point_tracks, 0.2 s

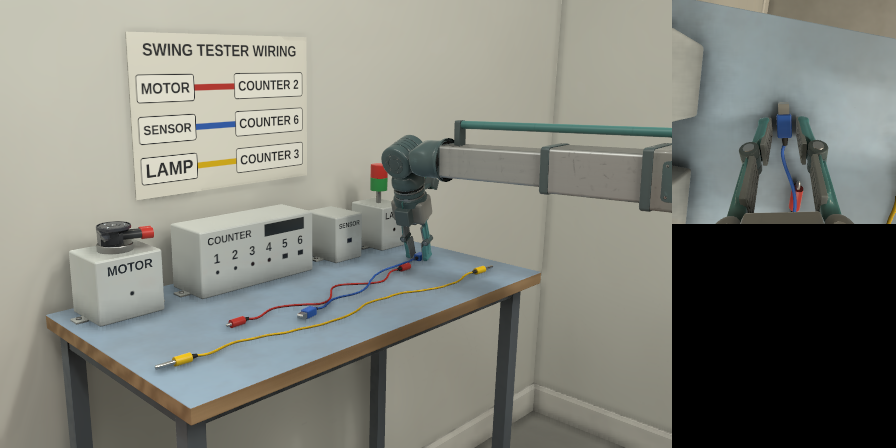R 178 60 1515, 18 85 49, 83 13 -53, 26. Base. Camera 426, 0 -97 -23
0: (409.9, 202.7, 1.456)
1: (407.6, 249.0, 1.527)
2: (426.8, 252.2, 1.503)
base: (0.000, 0.000, 0.000)

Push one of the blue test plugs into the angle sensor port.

0: (410.0, 202.6, 1.456)
1: (413.0, 249.8, 1.521)
2: (421.4, 251.3, 1.510)
